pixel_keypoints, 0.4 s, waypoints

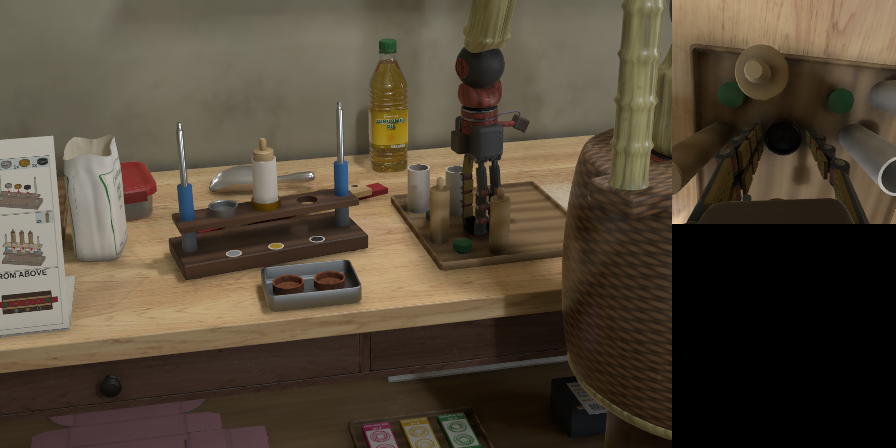R 255 -14 1841, 3 93 38, -35 -34 87, 62. Camera 742, -3 -92 -39

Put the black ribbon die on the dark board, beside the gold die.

R640392500647495505631479495
